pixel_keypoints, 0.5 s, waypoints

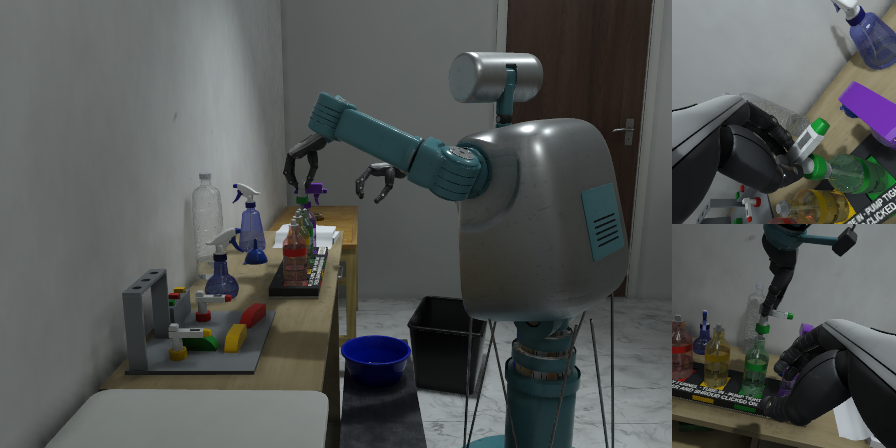R 96 -80 1673, -40 86 -31, -91 -37 16, 32, tips 15 24 124, 21 70 125, 4 71 125. L -93 -111 1618, -1 100 -2, 100 1 -5, 12, tips 16 -34 124, 23 -61 125, 7 -61 125. Base. Camera 1225, -2 -98 -21

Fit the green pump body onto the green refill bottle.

R548405500541462500524452500t500500500i500500500m500500500 L466387502469451502462451502t502483494i499509497m499509496 B500500500
